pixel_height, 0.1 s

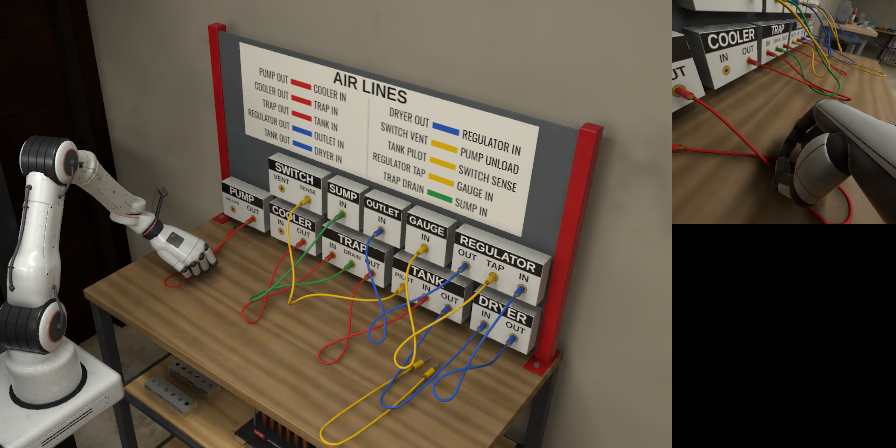R -384 1243 1750, 21 90 37, 86 1 -51, 0, tips 25 54 155, 27 73 157, 10 63 91, -14 58 81, -31 59 73. Base. Camera 1251, 0 53 85, 100 0 0

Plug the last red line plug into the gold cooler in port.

R200268011499526500501t501511495i501492495m500502499r499502499l500500500 B500500500
